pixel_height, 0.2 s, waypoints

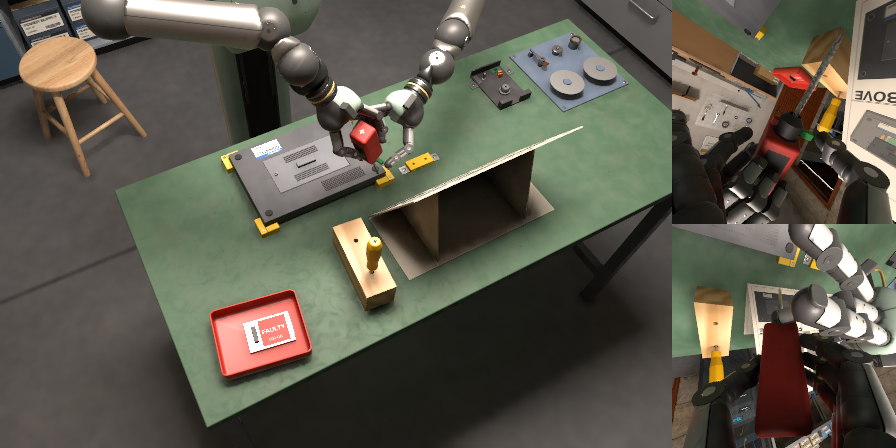R 72 925 782, 58 81 -12, 61 -33 72, 36, tips 0 -29 144, 23 25 147, 0 25 146, -23 23 146. L 89 966 801, -60 34 -72, 80 34 -50, 72, tips 0 45 145, 23 -102 129, 0 -44 147, -23 -100 131. Base. Camera 1183, 1 85 53, 100 -1 0

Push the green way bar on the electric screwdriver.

R366142258500500500486t500523492i500486495m500486496r500490497 L373148217500500500463t500474498i500500500m500512500r500497497 B500500501
